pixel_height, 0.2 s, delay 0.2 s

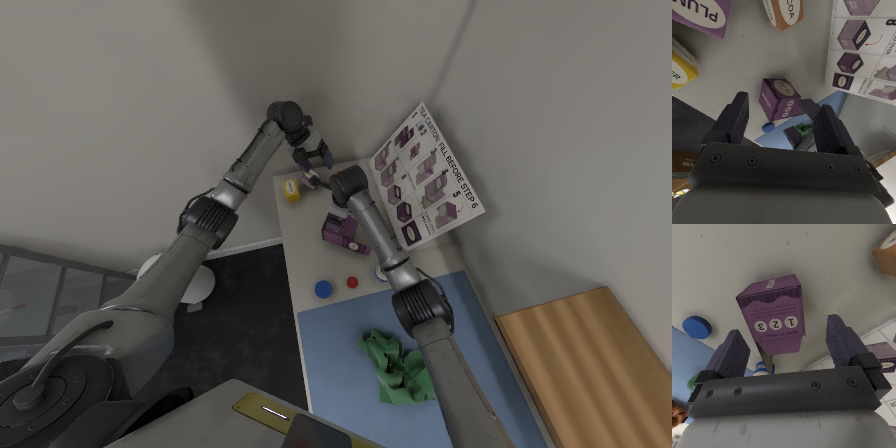R 12 635 318, -11 99 4, 36 0 93, 94. L -56 573 456, 44 87 -20, 86 -48 -20, 78. Head 20 66. Camera 780, 0 92 40, 100 0 0

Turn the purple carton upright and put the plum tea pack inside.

R339211145500500500500 L317160184501449539500
